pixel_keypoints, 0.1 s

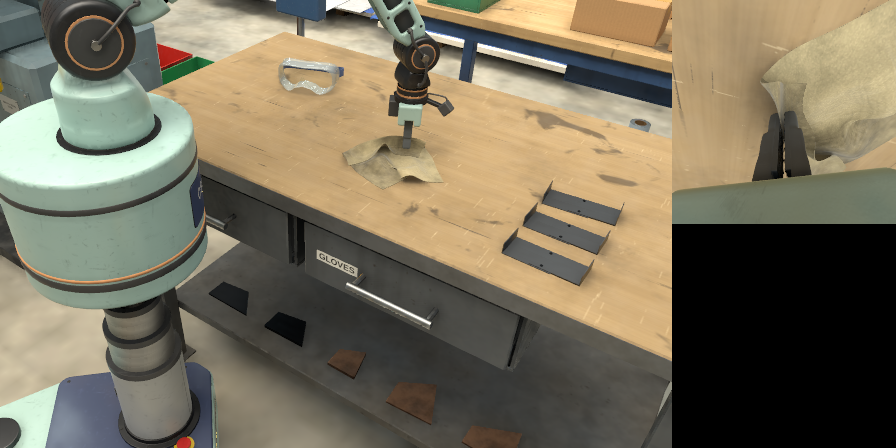R 154 -160 1369, -2 80 61, -12 60 -79, 3. Camera 875, 2 -80 -60

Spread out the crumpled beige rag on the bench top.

R575314504569383505571393501
